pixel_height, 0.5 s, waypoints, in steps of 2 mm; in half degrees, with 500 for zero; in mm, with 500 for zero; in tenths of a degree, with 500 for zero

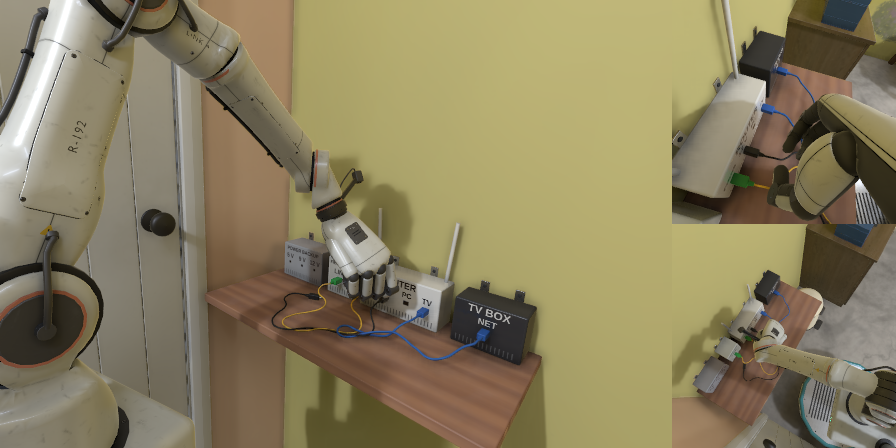R 87 327 757, 9 91 41, 69 24 -68, 10, tips 24 44 155, 25 89 156, 9 61 105, -14 57 94, -30 55 85. Base. Camera 1228, 1 23 97, 100 -5 0

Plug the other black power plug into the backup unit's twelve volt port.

R348282454465443483501t500500500i500500500m500501499r500500499l500500500 B500500500
